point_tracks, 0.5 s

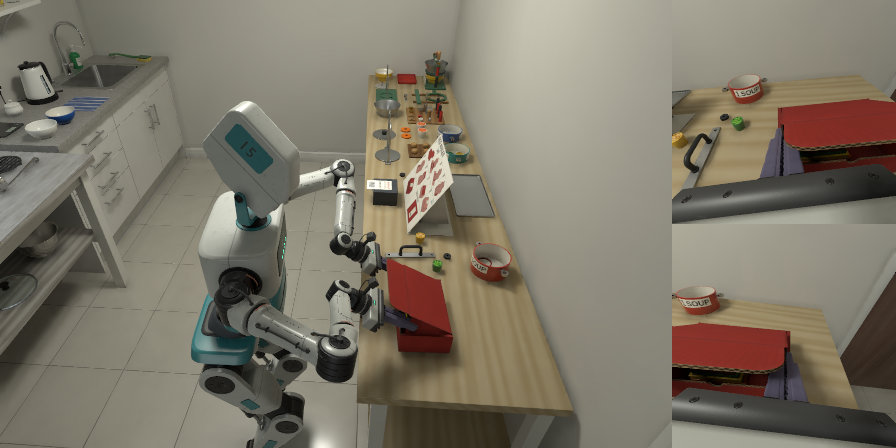R 232 307 1334, 87 42 27, -7 64 -77, 2. L 241 172 1508, 87 42 27, -2 57 -82, 2. Base. Camera 1166, 0 -80 -61
0: (378.2, 309.9, 1.301)
1: (411.1, 321.4, 1.342)
2: (411.6, 327.3, 1.325)
10: (375.7, 259.4, 1.476)
11: (405.6, 275.4, 1.499)
12: (404.8, 271.1, 1.517)
base: (0.000, 0.000, 0.000)

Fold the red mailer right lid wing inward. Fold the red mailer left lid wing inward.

0: (378.2, 309.8, 1.301)
1: (411.2, 321.4, 1.341)
2: (411.7, 327.0, 1.326)
10: (375.7, 259.6, 1.476)
11: (405.9, 277.6, 1.492)
12: (404.5, 269.4, 1.526)
